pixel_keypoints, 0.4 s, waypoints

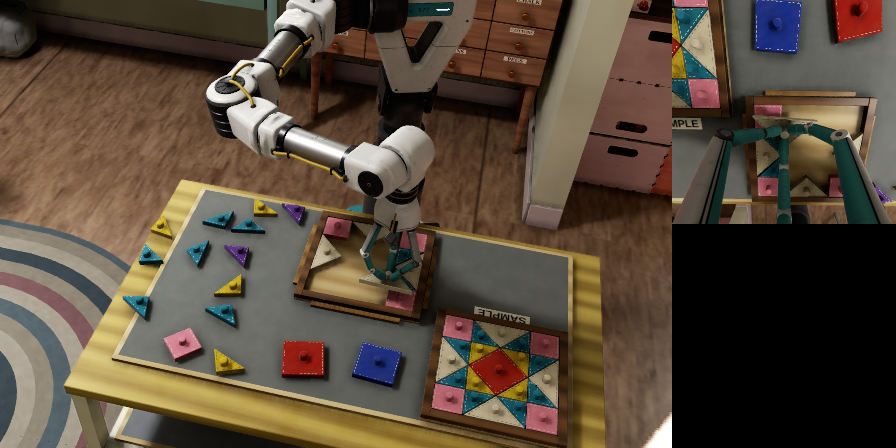R 101 94 1493, -5 72 69, -74 -49 46, 9, tips 0 -10 198, 10 6 199, -10 6 199. Base. Camera 1992, 5 -72 -69

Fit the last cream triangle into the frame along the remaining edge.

R528513509527583511519575507t500512496i484491493m517491493 B500500500
